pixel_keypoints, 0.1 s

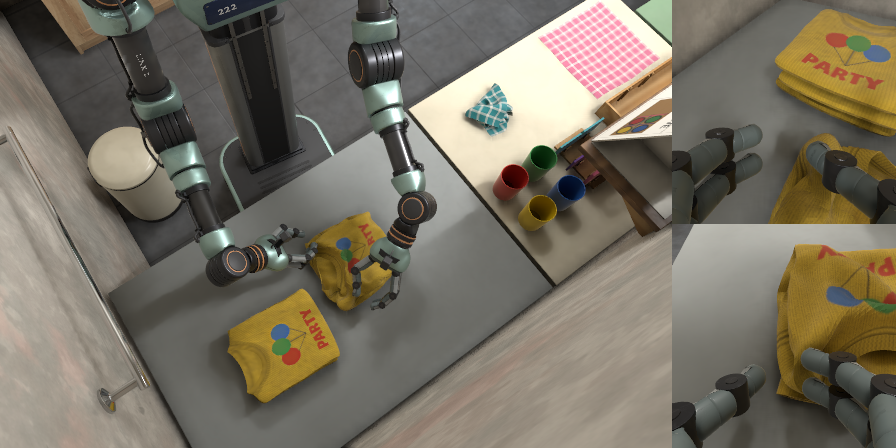R -75 44 1205, 63 -19 75, 56 79 -27, 25, tips 0 -22 146, 12 20 147, -12 21 147. L 70 164 1129, -43 85 31, -85 -50 17, 31, tips 0 24 145, 12 -23 146, -12 -23 147. Base. Camera 1197, 1 -33 -94

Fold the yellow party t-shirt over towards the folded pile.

R429542487t500500500i500500500m500500500 L558535486522591492545610492t500501500i500499500m500499500 B500500500
